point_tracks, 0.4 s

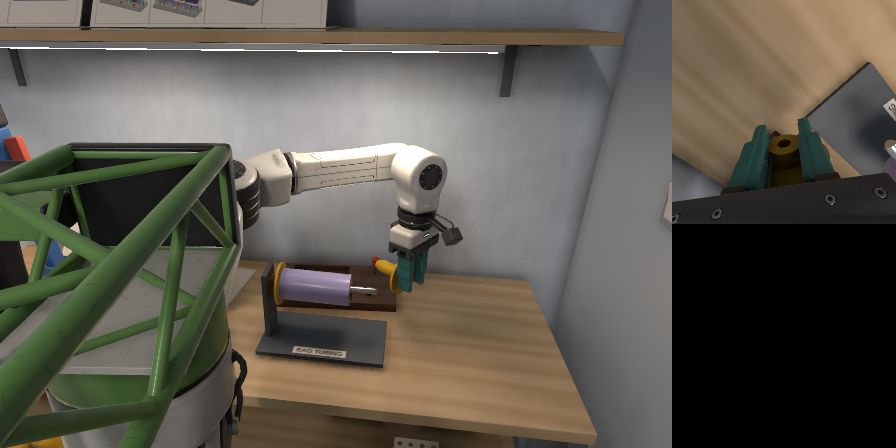R 147 110 891, 0 91 42, -69 31 -65, 30. Base. Camera 589, 0 -91 -42
0: (414.5, 223.8, 0.840)
1: (417.5, 274.4, 0.907)
2: (402.5, 284.4, 0.874)
base: (0.000, 0.000, 0.000)

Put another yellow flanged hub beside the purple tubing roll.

0: (432.1, 232.8, 0.794)
1: (426.5, 287.7, 0.854)
2: (426.0, 293.9, 0.836)
